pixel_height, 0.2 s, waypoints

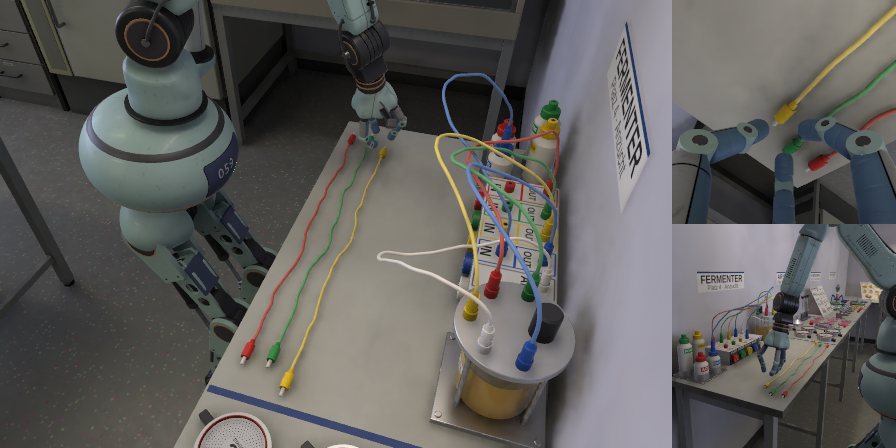R 93 692 1014, 17 96 21, -97 14 18, 30, tips 0 -24 146, 20 12 146, -20 11 146. Base. Camera 756, -1 69 72, 100 1 0

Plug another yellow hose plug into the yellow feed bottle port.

R379138053500501500499t500500500i500500500m500500500
